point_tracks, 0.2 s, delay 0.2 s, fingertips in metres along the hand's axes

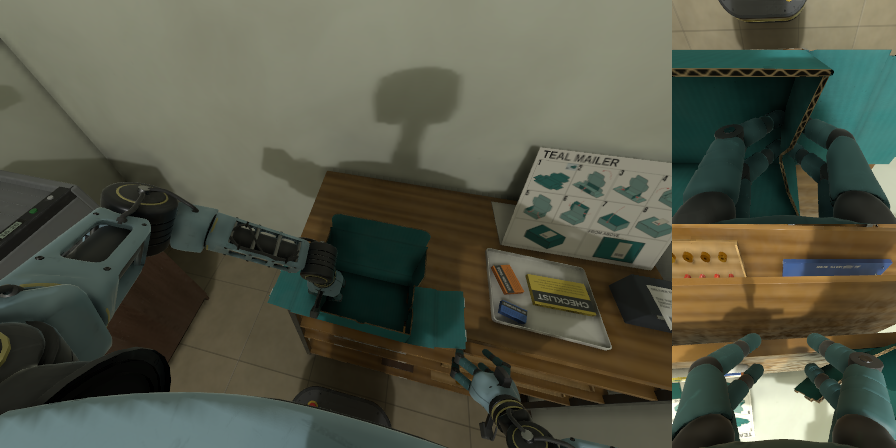R 322 319 602, 7 -16 98, -98 -18 4, 46, tips 19 -31 131, 19 31 131, -19 31 131, -19 -31 131. L -21 183 698, 6 48 88, -96 -20 17, 0, tips 18 8 130, 19 -5 130, -19 -6 130, -19 8 130. Base. Camera 1545, 0 -61 -79
0: (499.2, 400.3, 0.483)
1: (484.7, 360.1, 0.600)
2: (456.7, 354.4, 0.603)
3 thumb: (0.019, -0.031, 0.131)
4 index: (0.019, 0.031, 0.131)
5 middle: (-0.019, 0.031, 0.131)
6 ring: (-0.019, -0.031, 0.131)
10: (323.2, 276.7, 0.593)
11: (324.0, 288.6, 0.700)
12: (330.9, 290.4, 0.697)
13 thumb: (0.018, 0.008, 0.130)
14 index: (0.019, -0.005, 0.130)
15 middle: (-0.019, -0.006, 0.130)
16 ring: (-0.019, 0.008, 0.130)
base: (0.000, 0.000, 0.000)

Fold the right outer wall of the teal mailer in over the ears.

0: (504.6, 384.7, 0.449)
1: (472.9, 344.1, 0.572)
2: (446.9, 342.2, 0.559)
4 index: (0.019, 0.032, 0.131)
6 ring: (-0.019, -0.030, 0.131)
10: (323.1, 278.1, 0.601)
11: (323.8, 289.9, 0.707)
12: (330.7, 291.7, 0.704)
13 thumb: (0.019, -0.001, 0.126)
14 index: (0.019, 0.008, 0.123)
15 middle: (-0.019, 0.009, 0.123)
16 ring: (-0.019, -0.007, 0.124)
